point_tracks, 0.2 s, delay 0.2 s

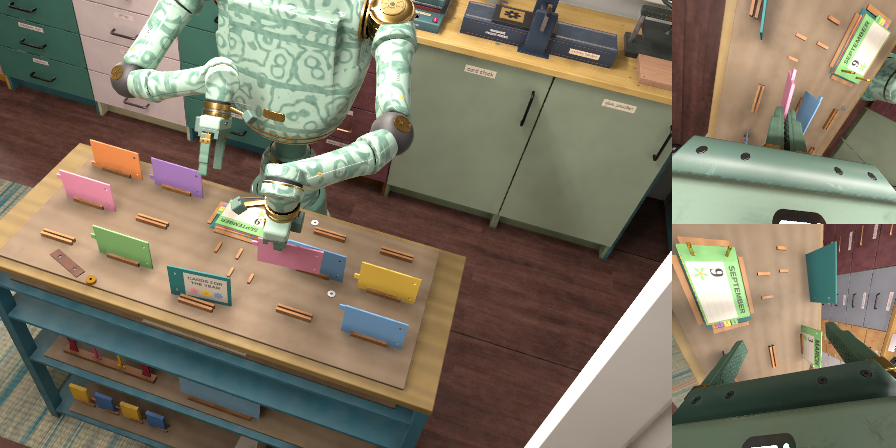R -297 -136 1431, -16 96 22, -8 21 -97, 110. L -121 40 1281, -13 55 82, 18 -80 57, 3. Base. Camera 1166, 10 -69 -72
0: (215.9, 115.2, 1.405)
1: (217.3, 162.8, 1.494)
2: (201.7, 169.2, 1.367)
10: (280.7, 209.7, 1.182)
11: (279.1, 237.5, 1.287)
12: (276.5, 246.5, 1.274)
base: (0.000, 0.000, 0.000)

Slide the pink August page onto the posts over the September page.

0: (229.9, 118.5, 1.404)
1: (233.6, 169.5, 1.482)
2: (241.9, 170.1, 1.359)
10: (263.3, 203.7, 1.227)
11: (254.2, 209.6, 1.342)
12: (254.9, 218.5, 1.339)
base: (0.000, 0.000, 0.001)
